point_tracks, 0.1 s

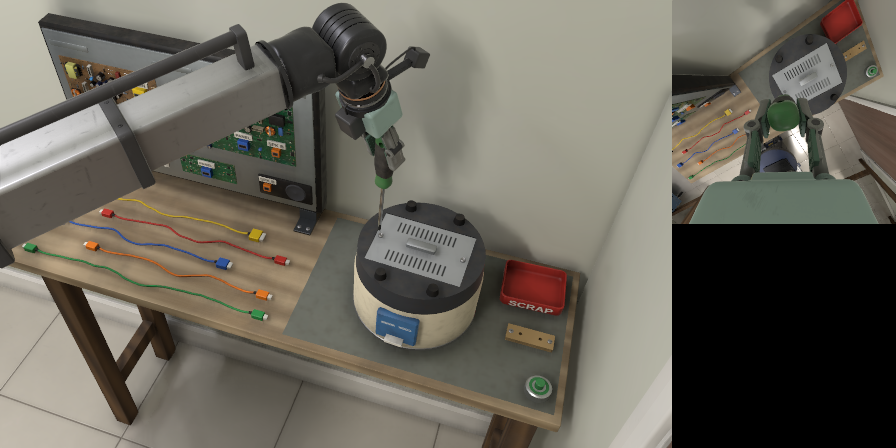R 72 -107 991, 25 48 84, 66 55 -51, 32. Base. Camera 986, 0 -68 -73
0: (366.6, 98.6, 0.890)
1: (371.7, 141.8, 1.004)
2: (396.3, 159.3, 0.977)
base: (0.000, 0.000, 0.000)

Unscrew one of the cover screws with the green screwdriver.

0: (358.3, 88.0, 0.907)
1: (382.4, 145.1, 0.999)
2: (384.2, 154.1, 0.986)
